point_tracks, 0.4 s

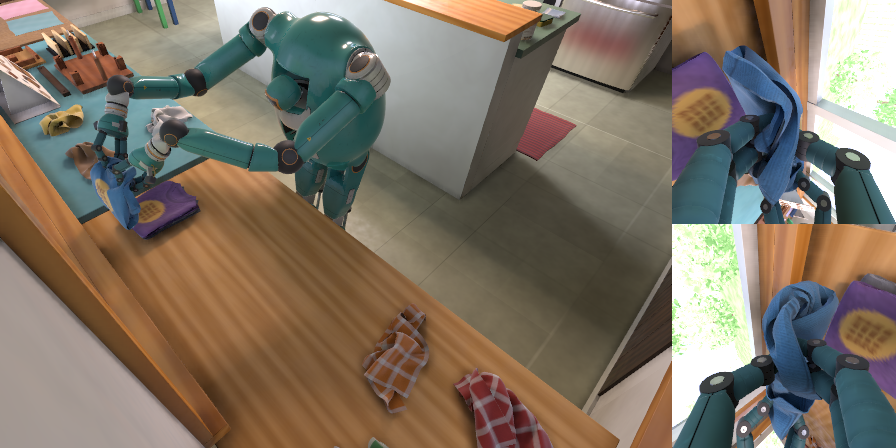R -677 -176 1185, -14 99 -4, 36 9 93, 0, tips 0 -5 141, 12 11 146, -12 7 145. L -598 -116 1129, -77 51 40, -57 -26 -77, 1, tips 0 7 142, 12 -13 146, -12 -9 145. Base. Camera 1761, 0 -67 -74
0: (113.0, 123.9, 1.190)
1: (103.2, 162.8, 1.175)
2: (109.2, 164.3, 1.194)
3: (0.000, -0.005, 0.141)
4: (0.012, 0.011, 0.146)
5: (-0.012, 0.007, 0.145)
10: (147.6, 157.7, 1.082)
11: (119.2, 180.6, 1.121)
12: (126.6, 183.2, 1.138)
13: (0.000, 0.007, 0.142)
14: (0.012, -0.013, 0.146)
15: (-0.012, -0.009, 0.145)
base: (0.000, 0.000, 0.000)

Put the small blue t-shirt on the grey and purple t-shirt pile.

0: (120.6, 131.0, 1.222)
1: (110.5, 168.6, 1.204)
2: (116.1, 170.2, 1.223)
3: (0.000, 0.015, 0.129)
4: (0.012, -0.010, 0.135)
5: (-0.012, -0.011, 0.135)
10: (155.5, 164.6, 1.112)
11: (126.8, 186.1, 1.150)
12: (133.4, 188.7, 1.166)
13: (0.000, -0.013, 0.129)
14: (0.012, 0.009, 0.136)
15: (-0.012, 0.009, 0.136)
base: (0.000, 0.000, -0.001)
